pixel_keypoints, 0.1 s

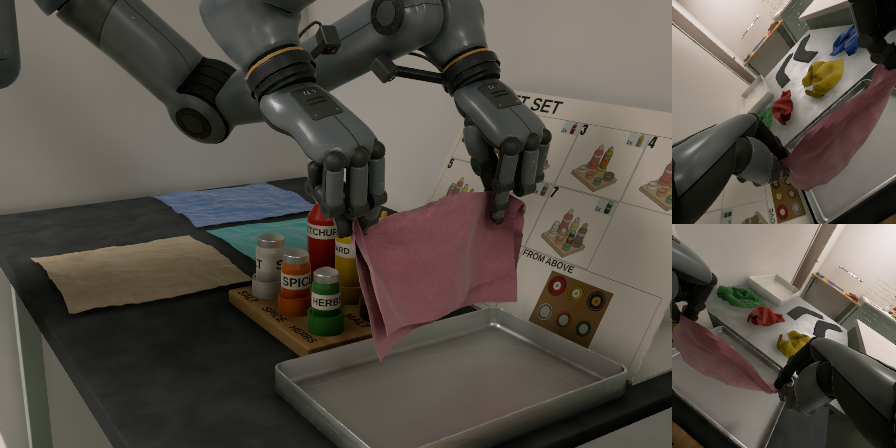R 13 0 728, 8 92 39, 63 25 -74, 0, tips 13 45 120, 24 52 123, 6 45 63, -14 43 56. L 176 -17 832, 8 94 34, -53 -24 81, 0, tips 10 -43 123, 24 -48 124, 6 -45 63, -14 -43 56. Base. Camera 390, 1 -96 -28

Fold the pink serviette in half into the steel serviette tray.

R497315509499495510516505506t507517492i499482491m500500500r500500500 L656313506t509481493i498519490m500500500r500500500 B500500500
